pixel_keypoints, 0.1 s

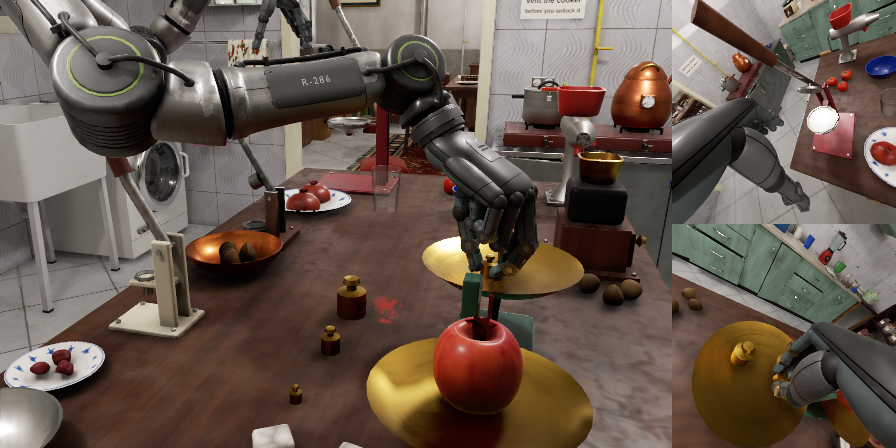R 188 46 714, 1 95 32, 82 18 -54, 10, tips 18 39 148, 29 66 150, 8 68 149, -12 51 67, -26 50 61. L -136 -456 1482, 0 95 32, -90 14 -40, 114, tips 18 13 147, 25 -124 148, 5 -124 149, -15 -125 145, -33 -123 122. Camera 403, -1 -95 -32

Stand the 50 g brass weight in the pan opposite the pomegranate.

R660419503644559499660565507t500501499i500500500m500500499r500500500l501500500 L444155500421231500470230500
